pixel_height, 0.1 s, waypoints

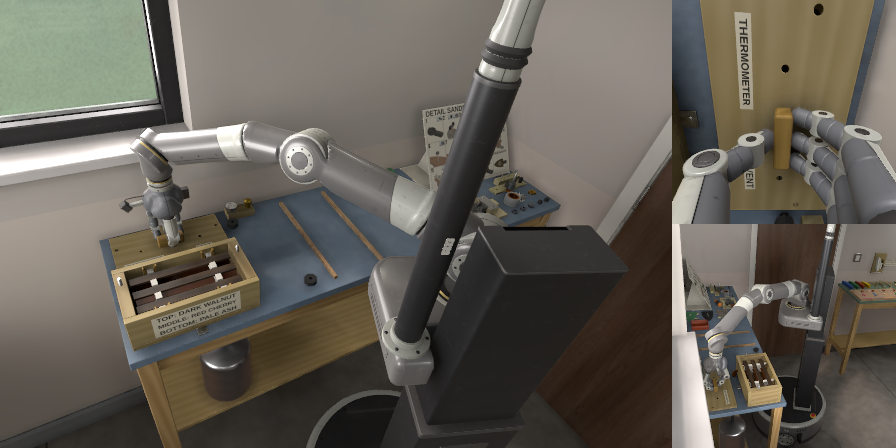R -378 825 893, -2 100 4, -51 -4 86, 15, tips 0 -22 175, 30 16 178, 0 16 177, -30 16 177. Base. Camera 866, 7 63 77, 99 -11 0

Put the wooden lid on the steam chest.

R168226072500501500485t500523491i500487496m500488496r500489496 B500500501
